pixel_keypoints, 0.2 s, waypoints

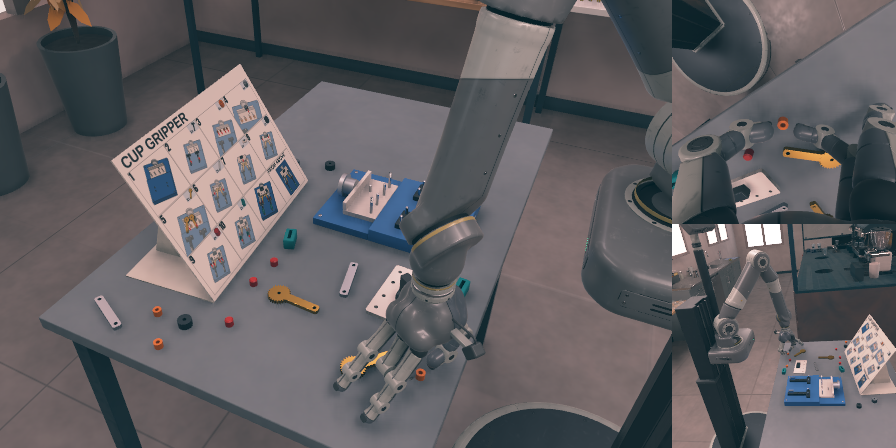R 132 227 898, 0 79 61, -87 30 -39, 24, tips 0 -25 157, 30 114 166, 0 22 160, -30 125 157. Base. Camera 750, 0 -79 -61

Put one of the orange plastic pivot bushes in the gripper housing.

R591644508594713508570731506t500500500i500506495m500500500r500500500 B500500500
